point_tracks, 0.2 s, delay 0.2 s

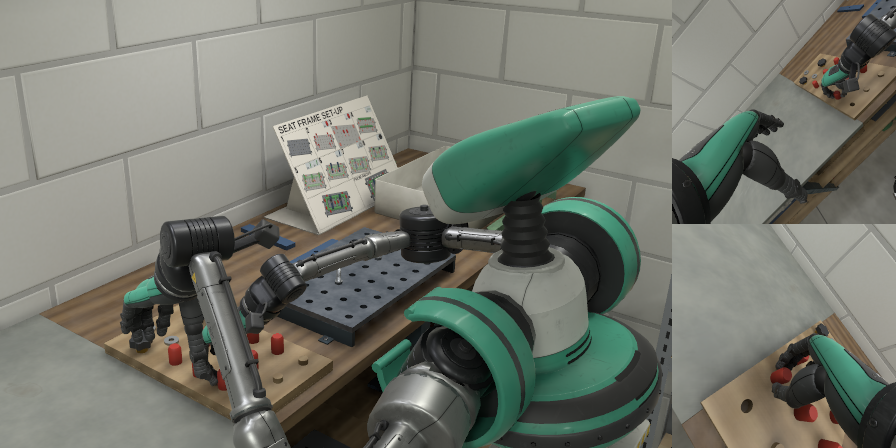R -192 263 1307, -1 91 41, -98 -9 17, 21, tips 15 29 124, 24 63 125, 6 65 125, -10 40 66, -21 39 60. L -203 160 975, -1 92 40, 62 32 -72, 96, tips 15 12 123, 21 -106 124, 4 -106 125, -13 -107 122, -28 -104 102. Base. Camera 804, 1 -92 -40
0: (219.9, 315.3, 1.258)
1: (234.9, 376.9, 1.303)
2: (212.4, 374.1, 1.310)
3: (0.015, 0.029, 0.124)
4: (0.024, 0.063, 0.125)
5: (0.006, 0.065, 0.125)
6: (-0.010, 0.040, 0.066)
7: (-0.021, 0.039, 0.060)
10: (169.3, 263.8, 0.927)
11: (199.1, 367.9, 0.933)
12: (156.4, 328.5, 1.016)
13: (0.015, 0.012, 0.123)
14: (0.021, -0.106, 0.124)
15: (0.004, -0.106, 0.125)
16: (-0.013, -0.107, 0.122)
17: (-0.028, -0.104, 0.102)
base: (0.000, 0.000, 0.000)

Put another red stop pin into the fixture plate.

0: (219.3, 291.4, 1.241)
1: (229.1, 354.0, 1.288)
2: (217.1, 352.6, 1.291)
3: (0.016, 0.050, 0.117)
4: (0.022, 0.052, 0.122)
5: (0.005, 0.051, 0.121)
6: (-0.010, 0.040, 0.062)
7: (-0.021, 0.039, 0.057)
10: (169.2, 263.9, 0.927)
11: (199.1, 367.9, 0.933)
12: (156.3, 328.6, 1.016)
